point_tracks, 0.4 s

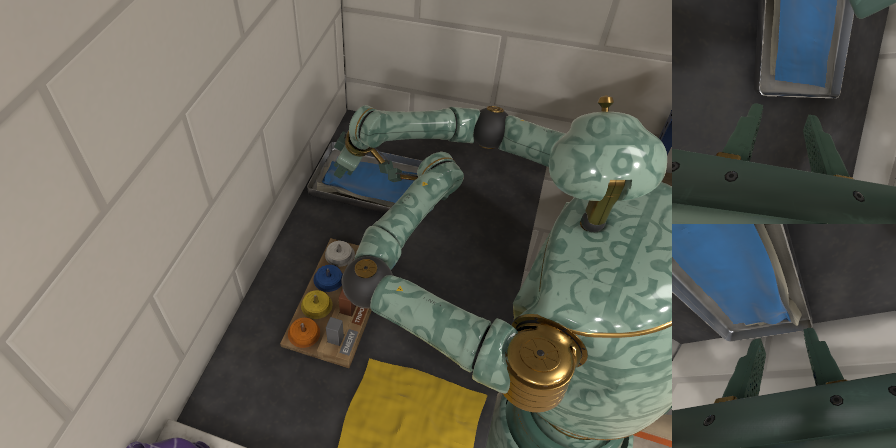R 19 -144 1499, -26 32 91, -45 80 -41, 41. L 203 -74 1427, -3 12 99, 39 -91 12, 44. Base. Camera 1987, -5 -64 -77
0: (356.9, 143.4, 1.390)
1: (348.0, 155.3, 1.512)
2: (337.1, 174.0, 1.487)
10: (431.0, 182.0, 1.308)
11: (426.5, 179.1, 1.431)
12: (416.3, 203.7, 1.424)
base: (0.000, 0.000, 0.000)

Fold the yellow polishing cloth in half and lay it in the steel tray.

0: (367.8, 147.7, 1.370)
1: (365.7, 160.2, 1.493)
2: (348.9, 177.2, 1.471)
10: (430.3, 197.2, 1.267)
11: (434.5, 198.6, 1.388)
12: (418.0, 220.6, 1.381)
base: (0.000, 0.000, -0.001)
